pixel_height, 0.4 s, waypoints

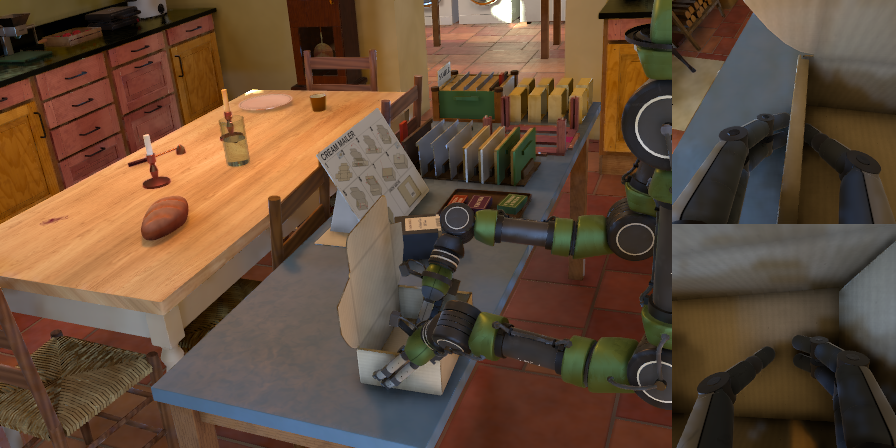R 90 891 1397, -31 95 2, 34 9 94, 19, tips 0 -19 146, 12 17 146, -12 17 146. L -4 886 1227, -71 69 15, 30 10 95, 8, tips 0 25 144, 12 -1 145, -12 -1 145. Base. Camera 915, -4 41 91, 99 11 0

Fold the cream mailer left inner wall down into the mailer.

R420327021500500500515t500500500i500500500m500528506 L380378025501500499498t500498500i500501500m500501500 B500500500
